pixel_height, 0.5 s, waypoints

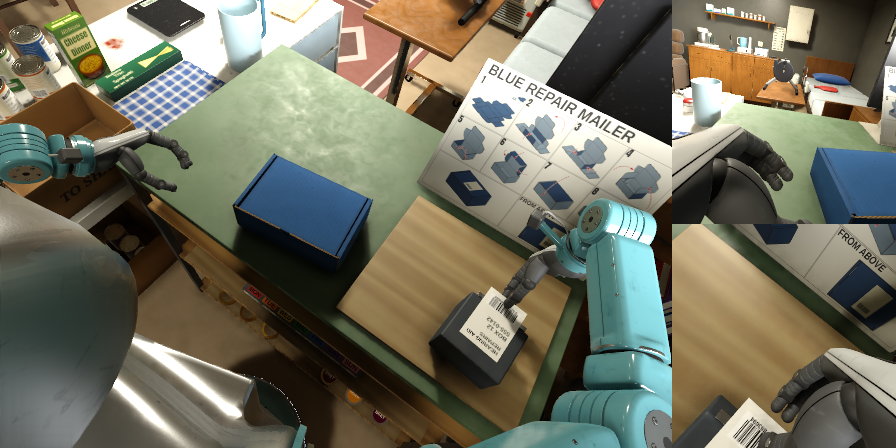R 378 633 224, -47 72 -51, 49 69 53, 22, tips 15 28 124, 21 65 126, 4 65 126. L -245 581 429, 74 64 -18, -23 0 -97, 43, tips 15 -18 124, 21 -75 125, 4 -76 125. Base. Camera 720, 8 86 50, 100 -9 0

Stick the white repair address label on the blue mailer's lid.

R505304088500500500501t500499501i500501500m500500500 L176172139500500500501t500499500i500500500m500500500 B500500500
